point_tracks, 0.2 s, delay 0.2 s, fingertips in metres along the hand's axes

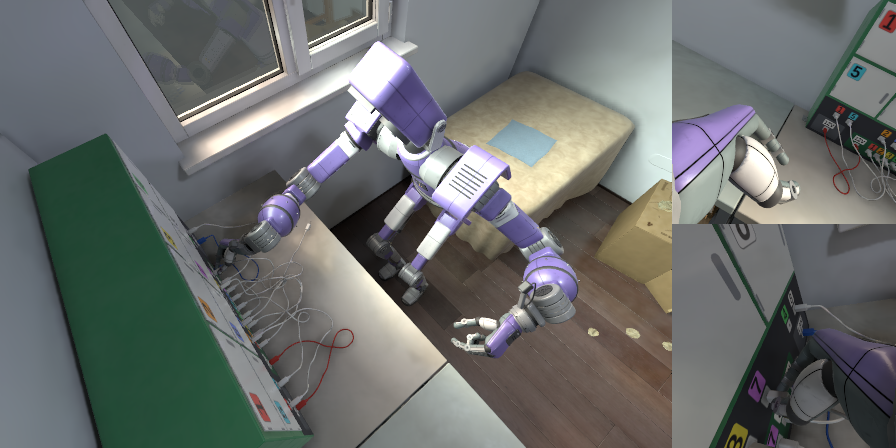R -363 139 997, -48 83 28, -59 -54 60, 0, tips 16 36 124, 16 57 126, 7 45 63, -10 43 56. L 305 274 802, -75 9 66, 33 -81 49, 12, tips 15 -27 124, 15 -66 126, 7 -43 74, -10 -40 66. Base. Camera 1006, -7 -54 -84
0: (233.4, 235.9, 0.964)
1: (219.4, 269.7, 0.991)
2: (217.1, 265.7, 1.003)
3 thumb: (0.016, 0.036, 0.124)
4 index: (0.016, 0.057, 0.126)
5 middle: (0.007, 0.045, 0.063)
6 ring: (-0.010, 0.043, 0.056)
10: (510.1, 340.0, 0.723)
11: (457.9, 326.5, 0.809)
12: (456.0, 339.1, 0.794)
13 thumb: (0.015, -0.027, 0.124)
14 index: (0.015, -0.066, 0.126)
15 middle: (0.007, -0.043, 0.074)
16 ring: (-0.010, -0.040, 0.066)
base: (0.000, 0.000, 0.000)

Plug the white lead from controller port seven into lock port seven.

0: (232.4, 236.8, 0.963)
1: (218.5, 270.6, 0.989)
2: (216.1, 266.6, 1.001)
3 thumb: (0.018, 0.051, 0.118)
4 index: (0.019, 0.039, 0.119)
10: (509.9, 340.4, 0.723)
11: (457.7, 326.8, 0.810)
12: (455.8, 339.6, 0.794)
13 thumb: (0.015, -0.027, 0.125)
15 middle: (0.007, -0.044, 0.074)
